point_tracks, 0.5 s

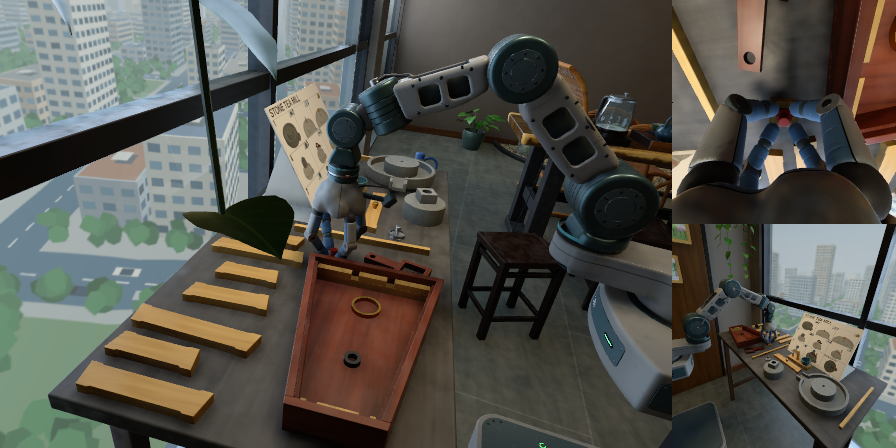R -3 52 872, -10 88 46, -89 13 -44, 27, tips 0 -23 158, 23 0 158, 0 23 157, -23 0 157. Base. Camera 482, 10 -88 -46
0: (339.5, 195.7, 0.817)
1: (343.6, 246.2, 0.883)
2: (323.4, 249.7, 0.862)
3: (0.000, -0.023, 0.158)
4: (0.023, 0.000, 0.158)
5: (0.000, 0.023, 0.157)
6: (-0.023, 0.000, 0.157)
base: (0.000, 0.000, 0.000)

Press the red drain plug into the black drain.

0: (339.5, 195.6, 0.817)
1: (339.8, 246.7, 0.879)
2: (327.2, 249.0, 0.866)
3: (0.000, -0.012, 0.158)
4: (0.014, 0.000, 0.158)
5: (0.000, 0.015, 0.158)
6: (-0.015, 0.000, 0.158)
